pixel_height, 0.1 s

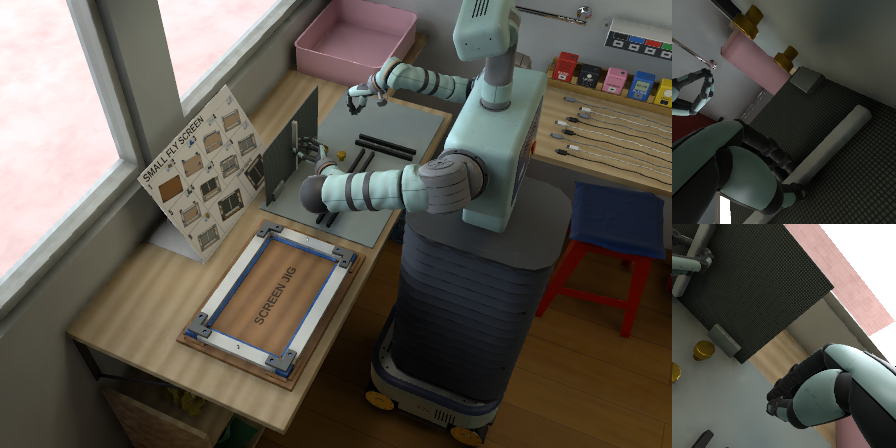R 58 1257 1571, -9 100 4, -90 -10 42, 0, tips 13 37 104, 18 45 105, 4 41 105. L -114 1270 1424, -90 -5 42, -42 0 -91, 11, tips 13 -27 105, 18 -50 106, 3 -53 106. Base. Camera 1384, 0 75 66, 100 0 0

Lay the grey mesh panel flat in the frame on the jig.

R354110127t500502499i500497499m499500499 L296146114500500500489t501488496i499509496m501506498 B500500500
